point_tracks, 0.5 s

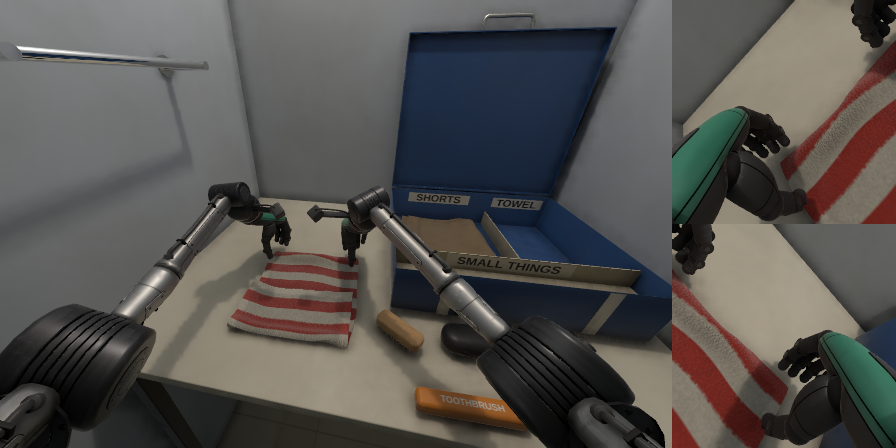R 35 78 659, -1 86 51, -10 -50 86, 52, tips 15 13 124, 21 81 126, 4 80 125, -13 81 121, -28 82 109. L -161 65 686, 1 87 50, -40 46 -79, 52, tips 15 -13 124, 21 -80 125, 4 -80 125, -12 -81 121, -27 -82 109. Base. Head 0 15. Camera 444, 0 -86 -50
0: (350.0, 212.4, 0.598)
1: (350.4, 261.2, 0.628)
2: (346.5, 244.6, 0.690)
3: (0.015, 0.013, 0.124)
4: (0.021, 0.081, 0.126)
5: (0.004, 0.080, 0.125)
6: (-0.013, 0.081, 0.121)
7: (-0.028, 0.082, 0.109)
10: (270.8, 207.3, 0.626)
11: (268.7, 253.8, 0.657)
12: (284.0, 239.9, 0.714)
13: (0.015, -0.013, 0.124)
14: (0.021, -0.080, 0.125)
15: (0.004, -0.080, 0.125)
16: (-0.012, -0.081, 0.121)
17: (-0.027, -0.082, 0.109)
base: (0.000, 0.000, 0.000)
head: (0.000, 0.262)

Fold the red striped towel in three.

0: (348.5, 216.8, 0.605)
1: (349.0, 264.9, 0.635)
2: (345.2, 248.1, 0.697)
4: (0.021, 0.081, 0.125)
5: (0.004, 0.081, 0.125)
10: (271.3, 211.9, 0.632)
11: (269.2, 257.7, 0.663)
12: (284.4, 243.6, 0.720)
15: (0.004, -0.079, 0.126)
17: (-0.027, -0.083, 0.109)
